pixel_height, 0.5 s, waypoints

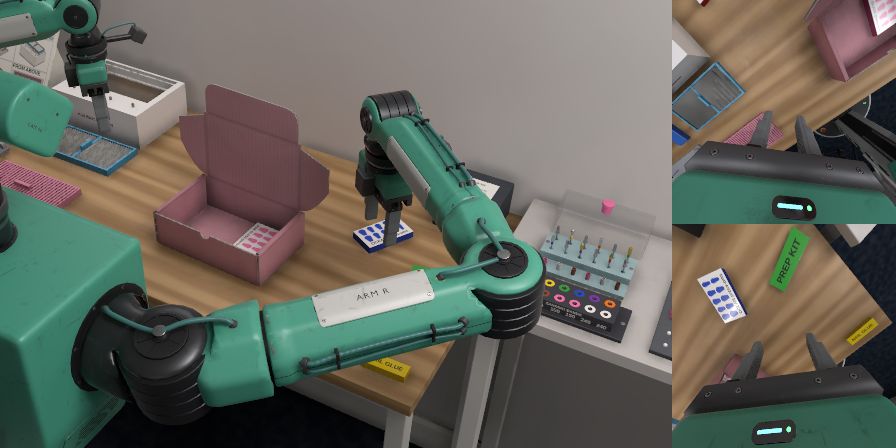R 105 859 1113, 0 100 -1, 38 0 -93, 64. L -395 808 1339, 9 99 -6, 26 -8 -96, 34. Base. Camera 993, 2 61 79, 100 -4 0

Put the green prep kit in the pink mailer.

R439234107500567499500 L103118186 B500500500
